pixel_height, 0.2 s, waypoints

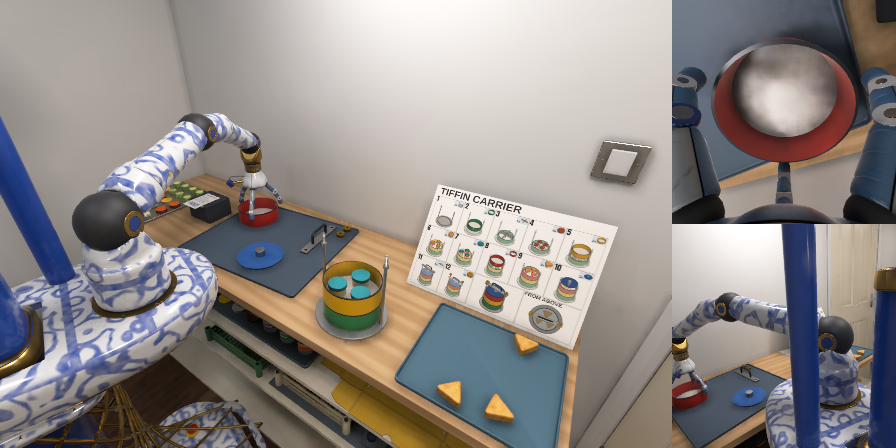R -302 591 1173, 0 100 0, 4 0 100, 142, tips 0 -90 142, 78 45 142, -78 45 142. Base. Camera 648, 0 50 87, 100 0 0

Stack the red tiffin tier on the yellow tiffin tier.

R257207052500500500500t500501500i500500500m500500500 B500500500
